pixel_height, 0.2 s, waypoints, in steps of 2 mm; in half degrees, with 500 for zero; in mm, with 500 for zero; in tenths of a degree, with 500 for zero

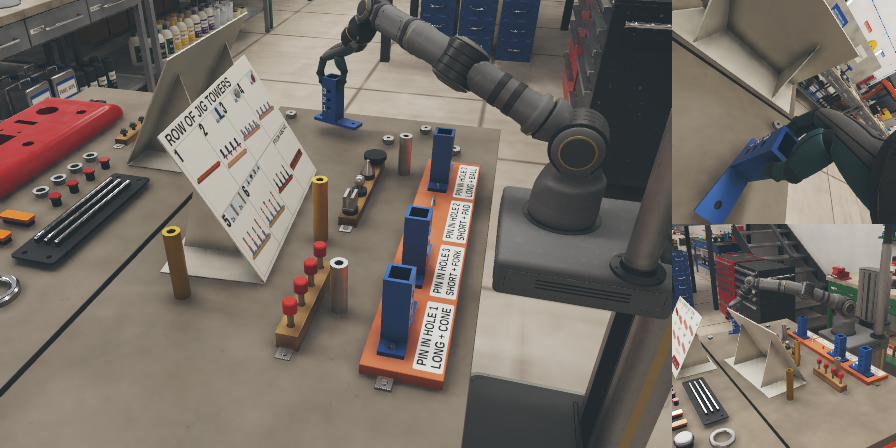R -10 512 1438, 0 100 0, -83 0 56, 34, tips 14 14 105, 19 61 105, 4 61 105. Base. Camera 1521, 0 54 84, 100 0 0

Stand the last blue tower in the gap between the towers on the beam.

R332083506500500500485t503530491i499480494m500489497 B498498500
